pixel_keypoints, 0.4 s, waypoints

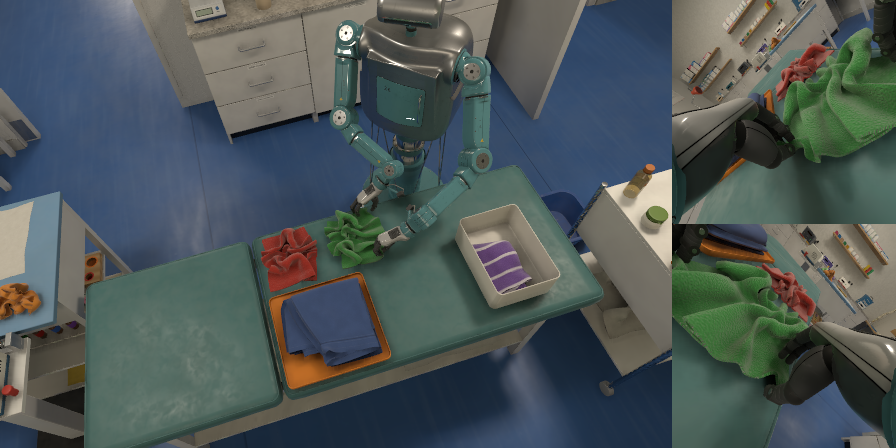R 118 -53 1854, -2 57 82, -94 28 -21, 48, tips 15 16 124, 21 78 125, 4 79 125. L 174 100 1728, -16 60 78, 93 -17 32, 1, tips 16 -42 122, 23 -59 125, 5 -58 124. Base. Camera 2253, -7 -54 -84

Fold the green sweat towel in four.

R530453503535478502521483504t500500500i500500500 L553510500546537499543539501t503476488i497520491m500508496 B500500500
